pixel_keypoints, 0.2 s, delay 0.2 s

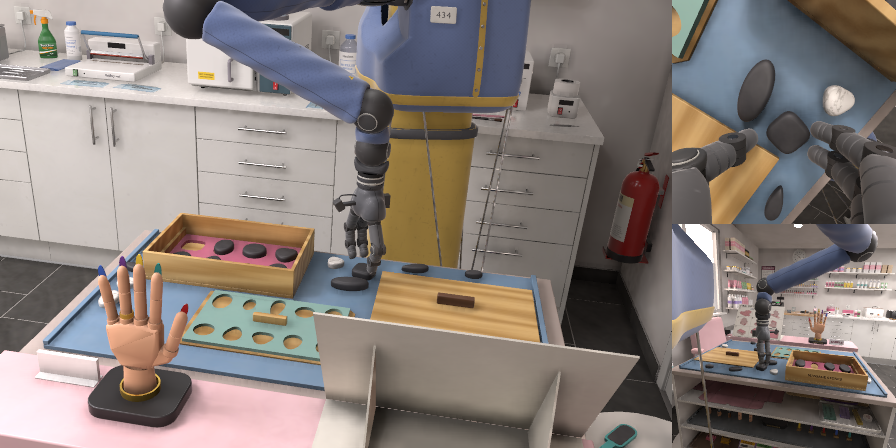R 67 77 1587, -4 91 41, -34 -40 85, 59, tips 0 -42 177, 15 40 178, -15 40 178. Base. Camera 1629, 5 -91 -42

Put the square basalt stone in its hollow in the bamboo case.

R532483505536566503522541507t500497500i500503500m500503500 B500500500
